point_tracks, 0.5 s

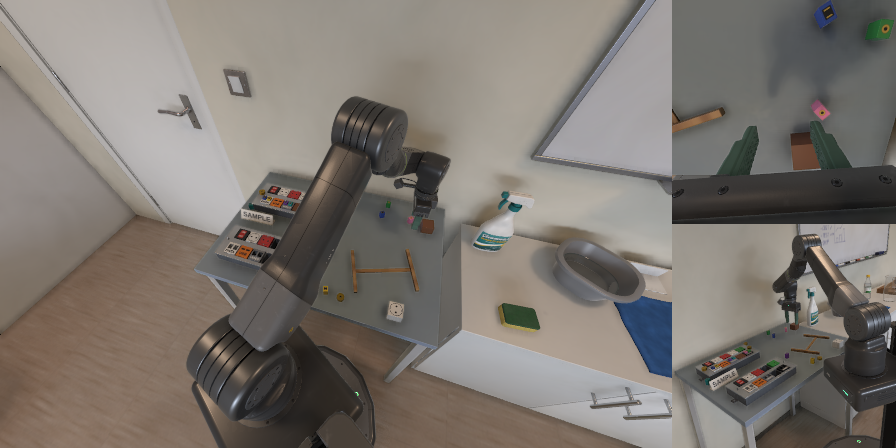R 281 -16 879, 0 65 76, 22 -74 63, 56. Base. Head -43 50. Camera 737, 0 -64 -77
0: (423.2, 193.6, 0.787)
1: (413.8, 226.5, 0.855)
2: (414.2, 210.9, 0.902)
base: (0.000, 0.000, 0.000)
head: (-0.757, 0.869)

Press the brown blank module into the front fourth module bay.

0: (439.7, 194.6, 0.809)
1: (429.5, 226.6, 0.877)
2: (428.8, 211.2, 0.924)
